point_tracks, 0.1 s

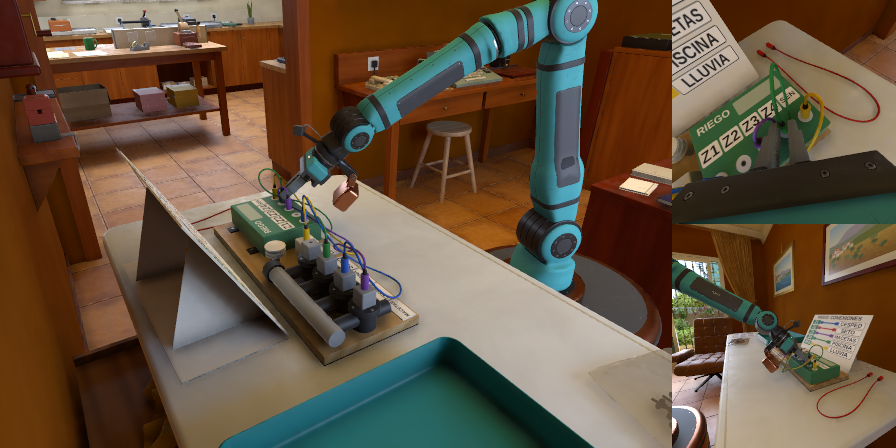R -123 -76 1161, -72 64 27, -7 -46 89, 12. Camera 558, -1 -89 -46
0: (319.4, 158.8, 1.128)
1: (284.6, 194.7, 1.146)
2: (284.9, 189.5, 1.175)

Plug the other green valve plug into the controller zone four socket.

0: (318.7, 164.4, 1.134)
1: (284.6, 199.5, 1.158)
2: (284.8, 196.1, 1.176)
